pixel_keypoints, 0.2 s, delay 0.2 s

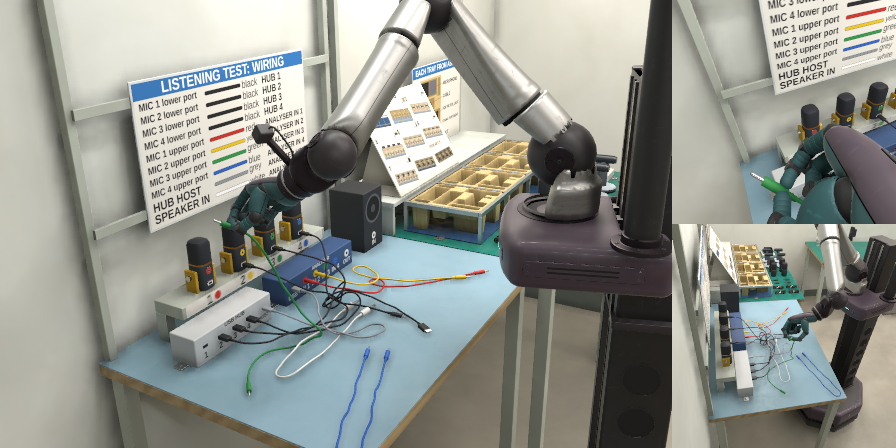R -178 14 1143, -61 79 6, -32 -32 89, 0, tips 19 37 106, 19 55 108, 7 45 62, -10 42 56, -22 42 51. Base. Camera 729, -4 -93 -35

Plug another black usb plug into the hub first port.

R469372493420450496418443501t501516490i503484488m500500500r500500500l500500500
